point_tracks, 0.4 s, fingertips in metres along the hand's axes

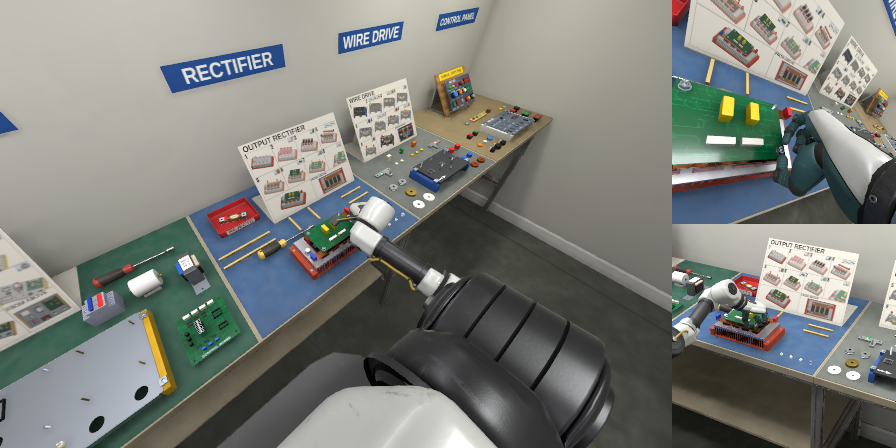R 69 13 818, 0 60 80, -17 -78 60, 7, tips 17 31 106, 21 62 108, 6 44 72, -10 42 62, -22 41 56. Base. Head -40 48. Camera 699, 0 -67 -74
0: (358.0, 203.1, 0.722)
1: (356.3, 230.2, 0.810)
2: (354.5, 223.8, 0.826)
3 thumb: (0.017, 0.031, 0.106)
4 index: (0.021, 0.062, 0.108)
5 middle: (0.006, 0.044, 0.072)
6 ring: (-0.010, 0.042, 0.062)
7 little: (-0.022, 0.041, 0.056)
base: (0.000, 0.000, 0.000)
head: (-0.696, 0.835)

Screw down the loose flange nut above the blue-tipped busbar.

0: (358.8, 202.3, 0.724)
1: (357.1, 229.1, 0.813)
2: (351.1, 224.7, 0.823)
3 thumb: (0.018, 0.032, 0.106)
4 index: (0.018, 0.062, 0.108)
5 middle: (0.006, 0.044, 0.073)
6 ring: (-0.010, 0.042, 0.064)
7 little: (-0.022, 0.040, 0.058)
